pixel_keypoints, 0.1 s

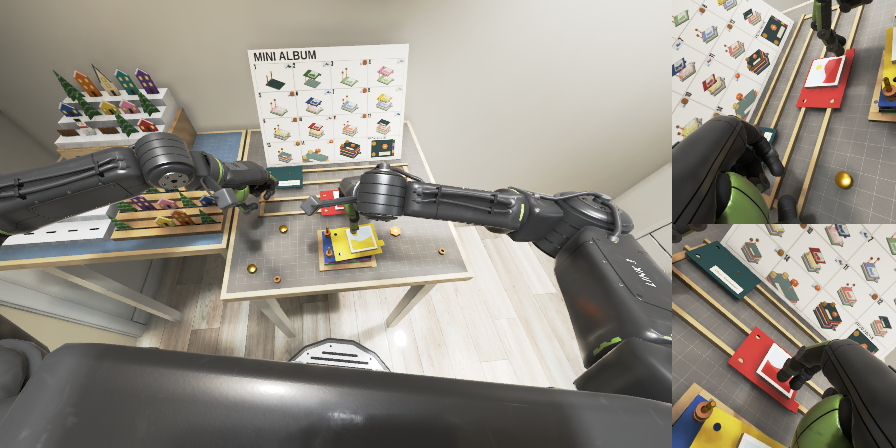R 32 -24 574, 0 53 85, -17 -84 52, 68, tips 15 5 124, 24 88 126, 6 89 125, -10 40 66, -22 39 60. L -172 -45 566, 0 55 84, -63 65 -42, 9, tips 17 -30 106, 18 -64 108, 6 -43 74, -10 -40 66, -22 -39 59. Base. Head 5 57. Camera 547, 0 -55 -84

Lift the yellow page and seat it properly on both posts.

R521456462522533462512480472t500500500i500500500m500500500r500500500l500500500 L409411501419476498430462503t500500500i500500500m500500500r500500500l500500499 B500500500
